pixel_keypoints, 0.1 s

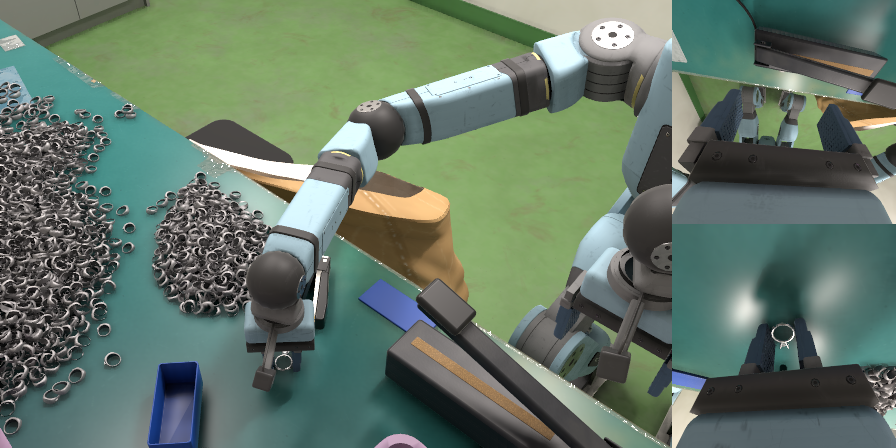R -78 198 1004, 0 72 69, -100 3 -3, 27. L 289 129 702, 0 72 69, -74 -47 48, 94. Camera 851, 0 -72 -69

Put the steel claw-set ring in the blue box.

R442612492460689493432692492
